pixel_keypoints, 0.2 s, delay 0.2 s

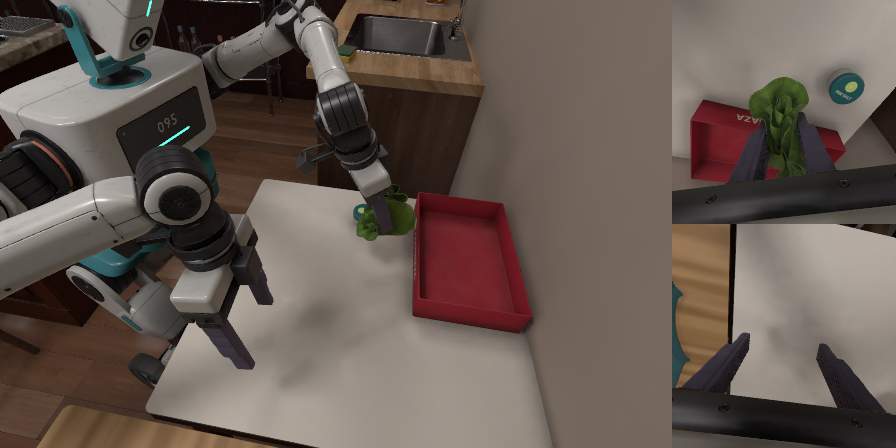R -118 150 510, 14 72 68, 12 -69 71, 90. L 90 -10 693, 31 59 74, -31 -68 67, 32. Base. Camera 595, 4 -71 -70

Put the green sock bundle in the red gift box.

R389576500 L569432506581487494587517483 B500500500
